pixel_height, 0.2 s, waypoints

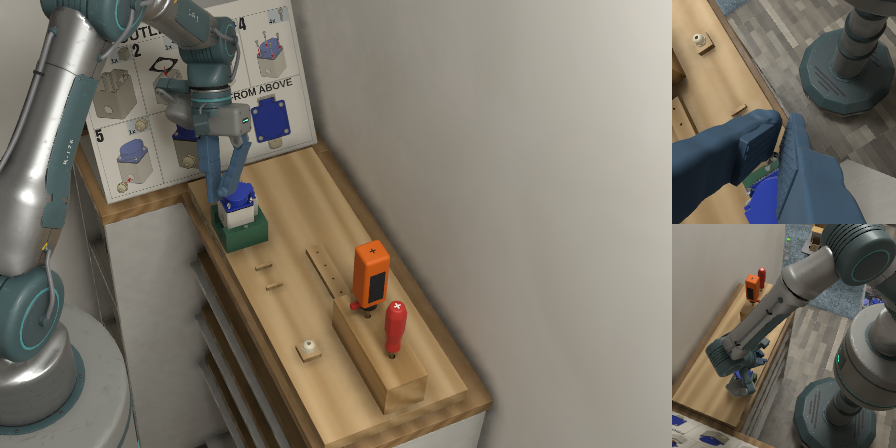R -136 1316 1261, 7 85 -52, -89 29 35, 4. Base. Camera 1503, 3 74 67, 100 -4 0

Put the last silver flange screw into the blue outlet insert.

R211188187512535513496 B500500500
